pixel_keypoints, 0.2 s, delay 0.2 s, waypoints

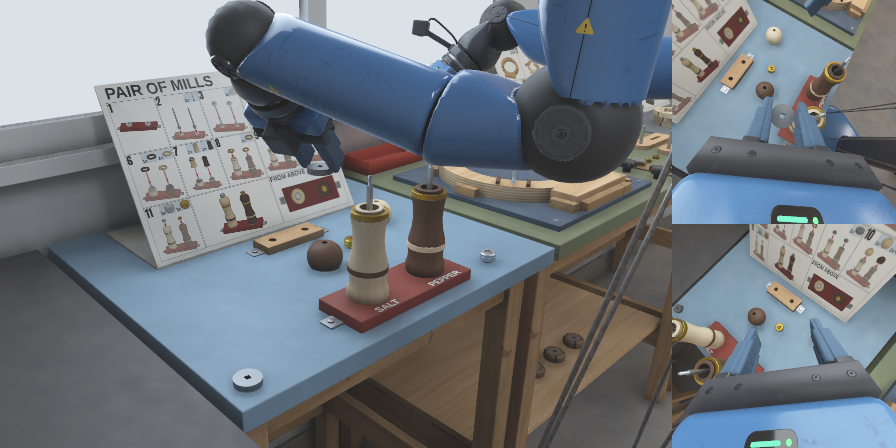R 99 -155 1015, -71 67 24, -4 -37 93, 70. L -20 -87 809, 31 42 85, 89 18 -42, 32. Base. Camera 422, 0 -93 -38

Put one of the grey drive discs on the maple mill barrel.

R617276500564366500557345500 L485307488536396484523392472 B500500500
